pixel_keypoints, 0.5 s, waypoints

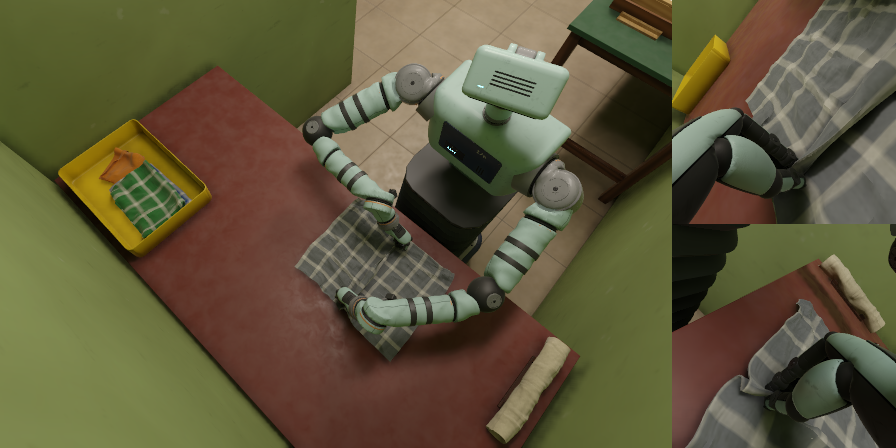R 198 62 1246, -2 41 91, 75 61 -26, 0, tips 12 31 105, 18 41 105, 5 41 106. L 31 229 1171, -2 40 92, 74 62 -26, 0, tips 12 -29 105, 18 -41 105, 3 -40 106. Base. Camera 1178, 1 -40 -91

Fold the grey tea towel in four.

R569500476559519479566528477t503521492i498486494m500493496 L511595475514615476506605478t503476491i498514493m501508496 B500500500
